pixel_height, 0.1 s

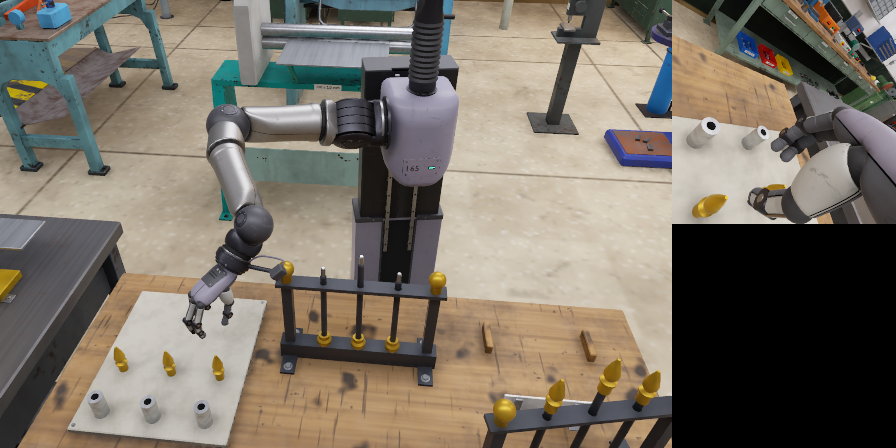R -224 748 659, -7 99 -13, -77 -13 -62, 36, tips 12 15 104, 20 63 105, 6 63 105, -8 34 56. Base. Camera 906, 0 61 79, 100 0 0

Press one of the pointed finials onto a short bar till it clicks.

R212347094512484495499t500500500i500500500m500500500r499500499 B500500500
